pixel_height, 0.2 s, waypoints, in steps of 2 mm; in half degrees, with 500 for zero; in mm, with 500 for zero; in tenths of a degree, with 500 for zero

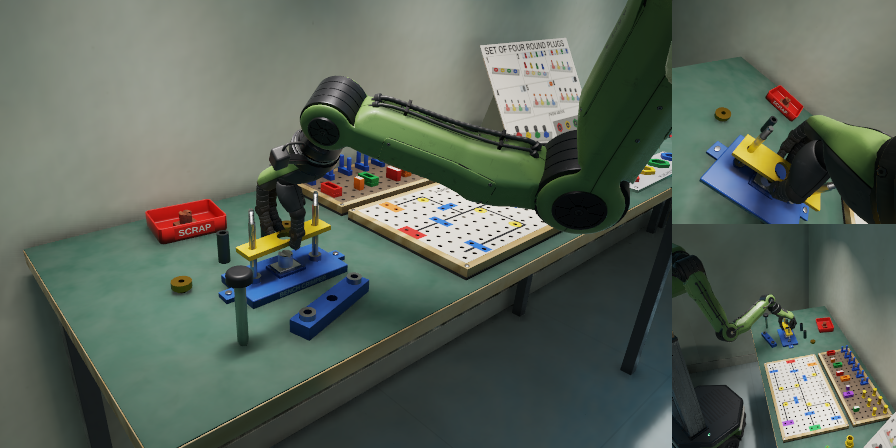R -67 343 694, 5 100 2, -65 2 76, 32, tips 15 22 125, 24 69 126, 6 69 126, -10 43 55. Base. Camera 1174, 1 42 91, 100 -2 0

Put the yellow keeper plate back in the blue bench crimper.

R284238412500500500485t501511498i499494499m500496499r500500500 B500500500
